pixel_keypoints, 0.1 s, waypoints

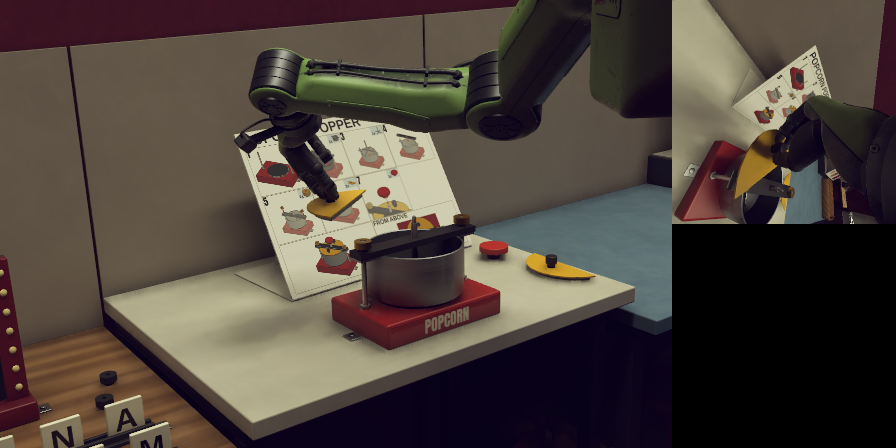R -13 -52 1283, 55 74 39, -33 -23 91, 13, tips 15 29 124, 24 58 126, 6 56 125, -10 43 56. Base. Camera 528, -5 -96 -28

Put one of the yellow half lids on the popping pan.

R455348520503445518501441509t500511497i499495498m500493497r500499500 B500500500
